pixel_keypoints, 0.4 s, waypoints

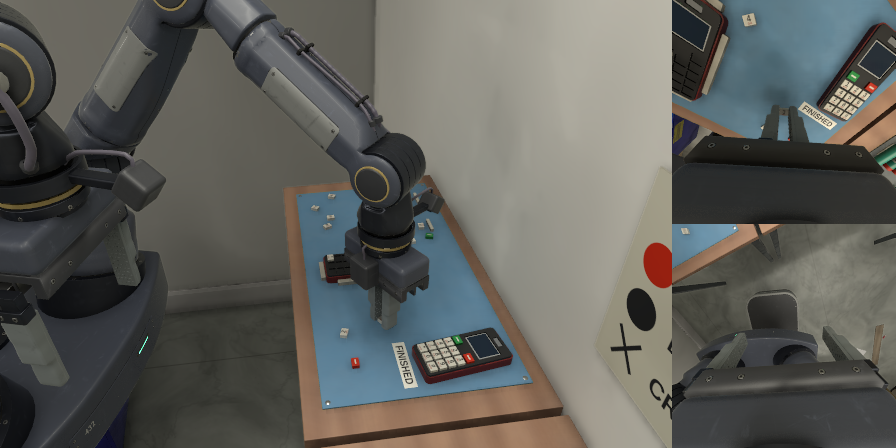R -214 82 452, 3 83 56, -17 56 -81, 110. L 65 124 703, 3 83 56, 60 43 -67, 13. Base. Camera 533, -3 -83 -56

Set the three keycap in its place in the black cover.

R211463501 L526458591529570583523554582 B500500500
